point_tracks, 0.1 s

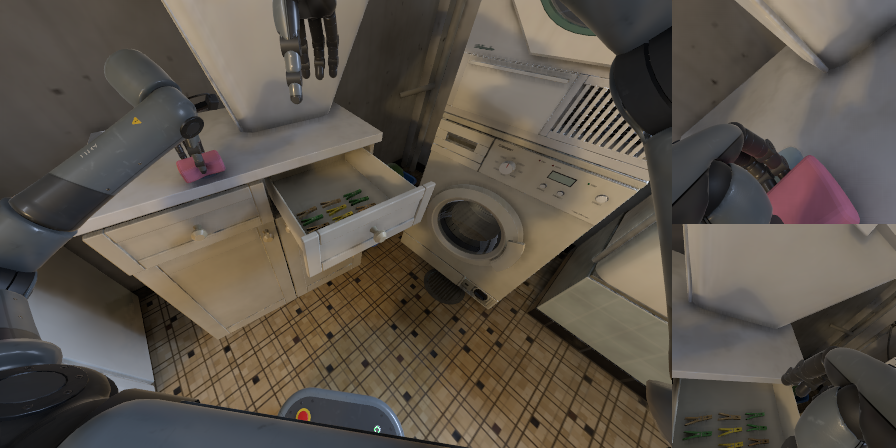R -47 -219 341, 0 68 74, 12 -73 67, 96, tips 17 -13 122, 29 106 124, 6 107 125, -18 107 121. L -344 -161 564, 0 69 73, 51 63 -59, 48, tips 17 -10 124, 26 -76 125, 6 -73 125, -15 -70 122. Camera 522, 0 -68 -74
0: (293.8, -43.0, 0.253)
1: (295.3, 91.9, 0.302)
2: (311.7, 69.0, 0.380)
3: (0.017, -0.013, 0.122)
4: (0.029, 0.106, 0.124)
5: (0.006, 0.107, 0.125)
6: (-0.018, 0.107, 0.121)
10: (173.7, 108.8, 0.477)
11: (200.6, 165.5, 0.544)
12: (196.6, 153.3, 0.585)
13: (0.017, -0.010, 0.124)
14: (0.026, -0.076, 0.125)
15: (0.006, -0.073, 0.125)
16: (-0.015, -0.070, 0.122)

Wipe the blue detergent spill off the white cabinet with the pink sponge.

0: (293.9, -43.0, 0.253)
1: (295.4, 91.9, 0.302)
2: (311.8, 69.0, 0.380)
10: (173.5, 108.7, 0.477)
11: (199.9, 164.0, 0.549)
12: (196.8, 154.5, 0.580)
13: (0.017, -0.017, 0.123)
14: (0.026, -0.073, 0.125)
15: (0.006, -0.072, 0.124)
16: (-0.015, -0.067, 0.121)
